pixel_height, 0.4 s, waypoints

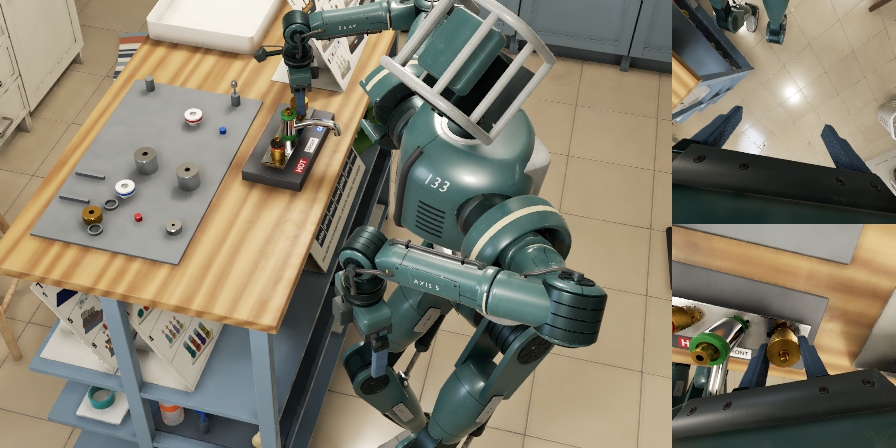R -85 1403 1785, 0 100 0, -14 0 99, 40. L 41 1228 952, 0 100 0, 41 0 -91, 110. Base. Camera 1485, 0 71 70, 100 0 0

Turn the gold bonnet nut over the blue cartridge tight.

R298102083501602501492 L361340257 B500500500
